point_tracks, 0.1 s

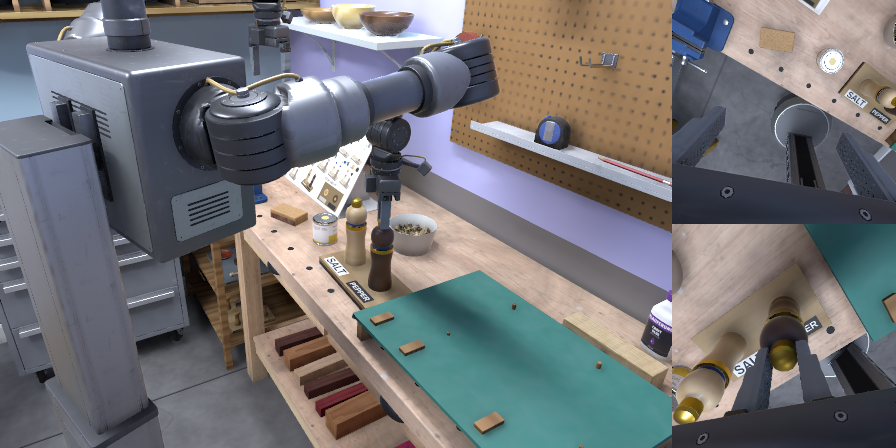R 109 -8 1171, 0 89 45, 9 45 -89, 25. L -172 -394 1340, -1 89 45, 72 32 -61, 110. Base. Camera 725, 1 -89 -45
0: (385.0, 170.4, 1.117)
1: (380.7, 215.2, 1.191)
2: (384.1, 223.9, 1.151)
10: (267.0, 24.0, 1.285)
11: (285.9, 76.3, 1.300)
12: (254.0, 69.5, 1.380)
base: (0.000, 0.000, 0.000)

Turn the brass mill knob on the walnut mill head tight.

0: (385.1, 170.3, 1.117)
1: (383.9, 217.7, 1.179)
2: (381.0, 221.2, 1.163)
10: (267.0, 23.8, 1.285)
11: (285.9, 76.2, 1.300)
12: (254.0, 69.4, 1.380)
